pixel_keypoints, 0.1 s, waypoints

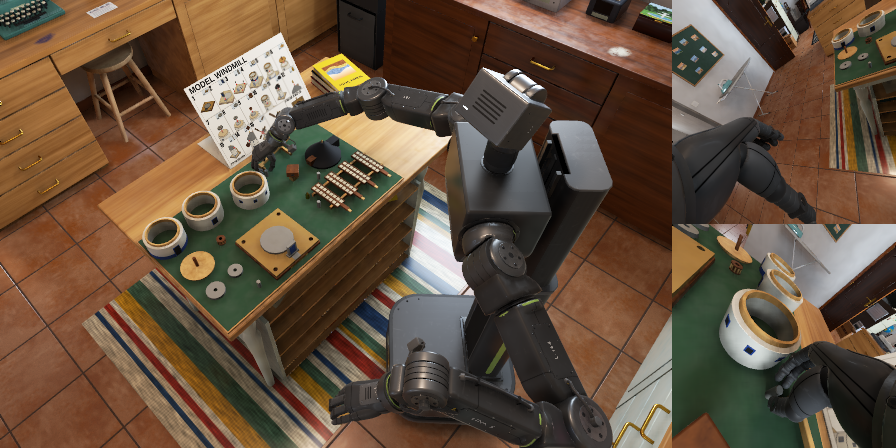R -235 -181 1638, 3 60 80, -96 25 -15, 18, tips 13 24 104, 20 55 105, 5 54 105, -8 34 56, -18 33 50. L 48 334 903, 3 61 79, 100 2 -6, 81, tips 13 10 103, 18 -89 104, 3 -90 105, -11 -90 102, -24 -88 86. Base. Camera 1226, -3 -60 -80

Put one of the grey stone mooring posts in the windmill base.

R424381501434418501426421502t500502500i500497500m500497500r500500499l501500500 L526734500552770500498766500 B500500501
